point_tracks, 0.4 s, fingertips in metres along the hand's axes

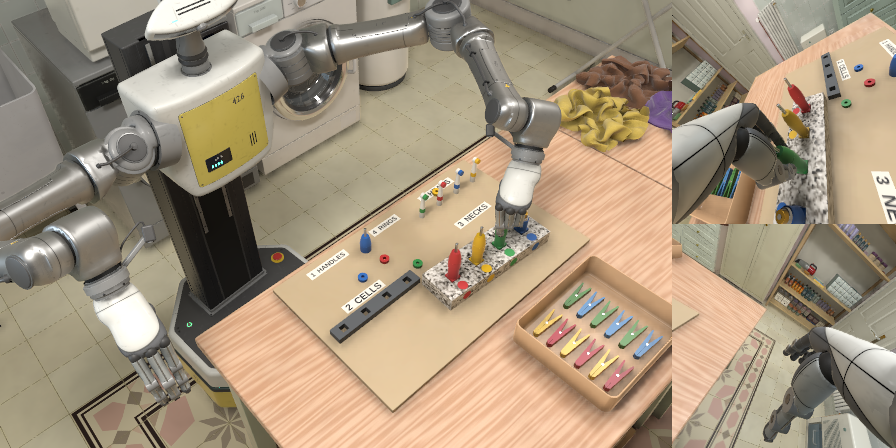R -271 214 953, 6 68 73, 57 58 -58, 104, tips 9 -10 133, 25 112 135, 7 113 135, -11 113 131. L 355 3 1289, 6 68 73, 37 -70 61, 11, tips 15 -32 134, 16 -69 135, 7 -48 68, -11 -46 60. Base. Camera 1076, -6 -68 -73
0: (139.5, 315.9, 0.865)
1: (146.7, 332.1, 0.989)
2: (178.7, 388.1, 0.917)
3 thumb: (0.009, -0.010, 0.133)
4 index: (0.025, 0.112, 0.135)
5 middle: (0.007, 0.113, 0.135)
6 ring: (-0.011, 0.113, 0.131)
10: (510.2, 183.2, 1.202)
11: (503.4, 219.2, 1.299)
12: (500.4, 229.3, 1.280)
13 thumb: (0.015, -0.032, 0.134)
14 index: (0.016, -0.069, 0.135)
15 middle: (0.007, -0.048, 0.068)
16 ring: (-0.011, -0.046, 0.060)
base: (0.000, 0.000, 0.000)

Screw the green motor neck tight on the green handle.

0: (138.9, 316.8, 0.864)
1: (146.3, 332.7, 0.989)
2: (178.4, 388.8, 0.917)
10: (510.5, 183.9, 1.202)
11: (505.9, 223.5, 1.292)
12: (497.4, 226.1, 1.288)
13 thumb: (0.016, -0.046, 0.130)
14 index: (0.019, -0.054, 0.130)
